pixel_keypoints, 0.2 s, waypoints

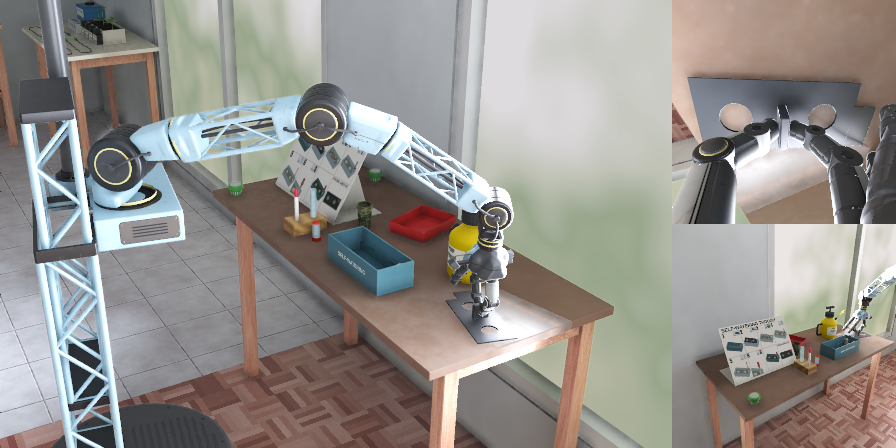R 367 203 2061, -3 86 50, -24 -50 84, 5, tips 0 -16 175, 30 112 167, 0 12 177, -30 115 165. Base. Camera 1855, 0 -91 -41

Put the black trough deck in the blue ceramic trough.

R649558500645620501642614498t500522489i500492505m500467482r500492505
